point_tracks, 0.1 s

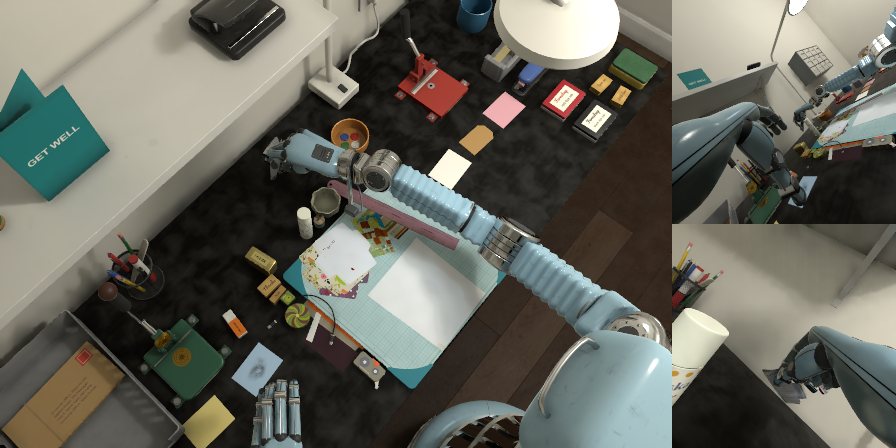R -127 -129 1282, -44 20 87, -83 -46 -32, 0, tips 18 80 126, 18 94 128, 7 68 81, -10 65 57, -22 62 51. L -77 344 1005, -3 -11 99, 6 99 12, 108, tips 16 -23 126, 25 -155 127, 6 -155 127, -12 -155 122, -27 -154 105. Camera 1958, -1 -40 -92
0: (298.4, 147.2, 1.177)
1: (281.2, 166.6, 1.285)
2: (273.3, 162.2, 1.279)
3: (0.018, 0.080, 0.126)
4: (0.018, 0.094, 0.128)
5: (0.007, 0.068, 0.081)
6: (-0.010, 0.065, 0.057)
7: (-0.022, 0.062, 0.051)
10: (286.3, 458.0, 0.886)
11: (292.8, 457.2, 1.012)
12: (287.7, 386.6, 0.997)
13: (0.016, -0.023, 0.126)
14: (0.025, -0.155, 0.127)
15: (0.006, -0.155, 0.127)
16: (-0.012, -0.155, 0.122)
17: (-0.027, -0.154, 0.105)

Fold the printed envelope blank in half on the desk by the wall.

0: (297.2, 148.7, 1.186)
1: (280.1, 167.9, 1.294)
2: (272.3, 163.5, 1.288)
3: (0.017, 0.087, 0.124)
4: (0.019, 0.086, 0.125)
5: (0.007, 0.068, 0.077)
7: (-0.021, 0.062, 0.051)
13: (0.016, -0.022, 0.126)
16: (-0.012, -0.156, 0.122)
17: (-0.028, -0.156, 0.103)
